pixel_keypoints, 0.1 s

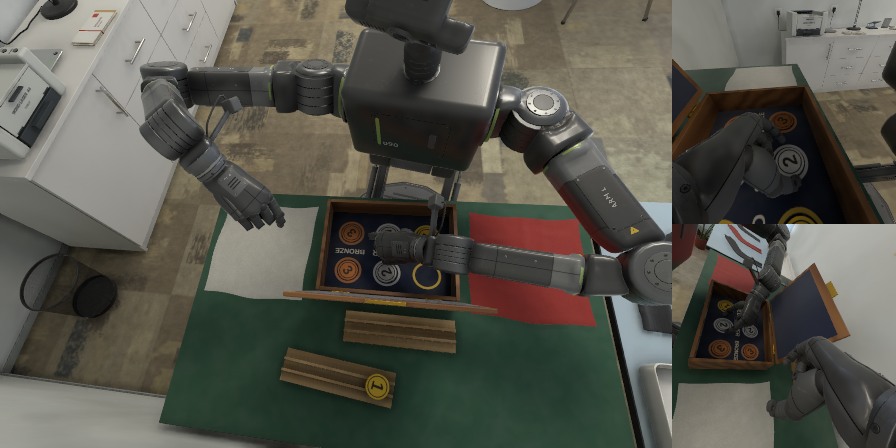R -138 -21 680, 12 43 90, 80 50 -34, 39, tips 15 9 124, 15 84 125, 6 44 74, -10 40 66, -21 39 60. L 131 24 859, 6 -16 99, 99 -11 -8, 37, tips 15 -11 124, 15 -81 126, 6 -44 66, -10 -42 57, -22 -40 52. Base. Camera 835, -11 -43 -89

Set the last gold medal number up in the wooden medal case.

R408434500418471501441495498t500500500m500500500r500500500l501500499 L558519454565503460539507461t500501500i500497500m500500506r500501503l501501504 B500500500
